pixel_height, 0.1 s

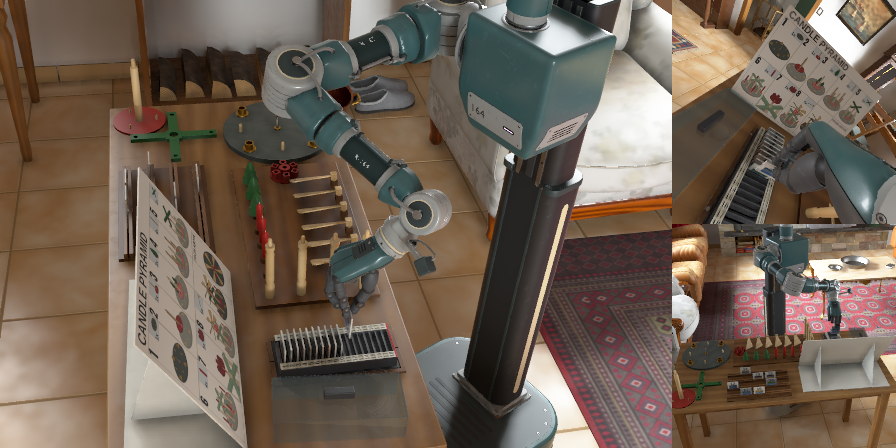R 72 1035 1053, -7 100 -1, -99 -7 -14, 0, tips 15 37 125, 25 50 126, 6 51 125, -10 42 56, -22 41 51. Base. Camera 1155, 3 63 78, 100 -5 0

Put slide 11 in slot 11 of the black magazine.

R347308116500500500500t502511497i498495498m500495498r500500500l501499501 B500500500
